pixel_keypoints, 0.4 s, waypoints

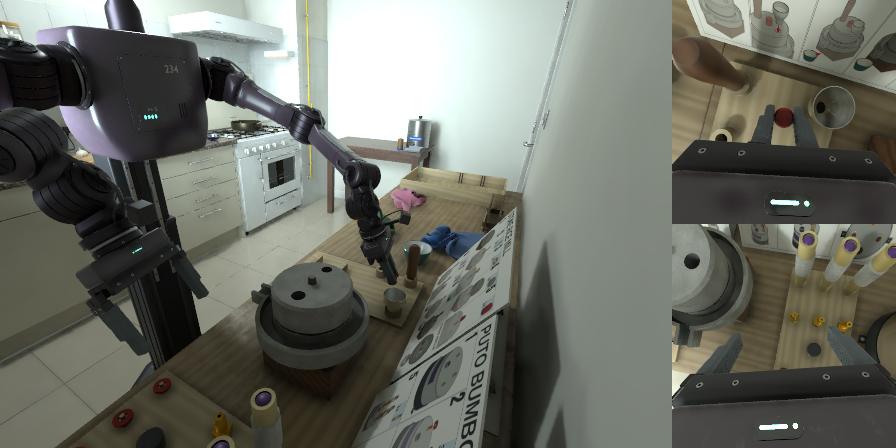R -240 135 453, 48 84 24, -25 40 -88, 110. L 150 138 808, 41 88 25, -32 39 -86, 24. Base. Camera 537, 1 -91 -42

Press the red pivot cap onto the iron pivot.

R285534499 L511475371526551368531546342 B500500500
